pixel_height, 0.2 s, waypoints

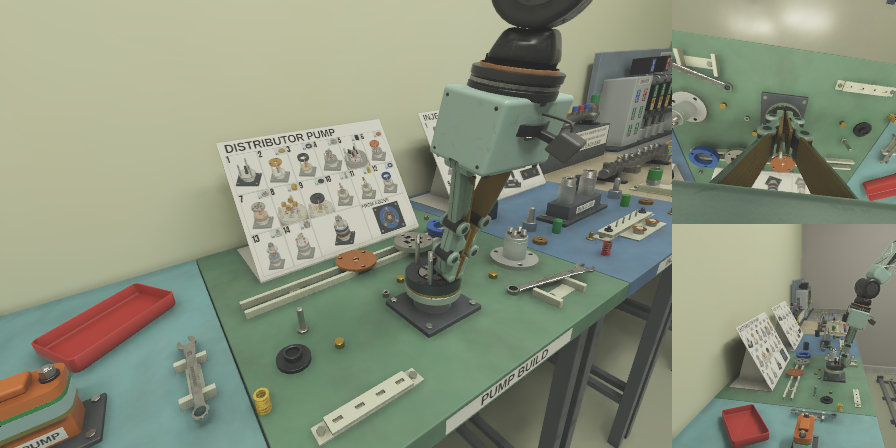R 148 246 422, -16 97 19, -87 -5 -50, 3. Base. Camera 344, -3 37 93, 100 9 0

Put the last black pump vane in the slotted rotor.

R449263096500500500497 B500500500
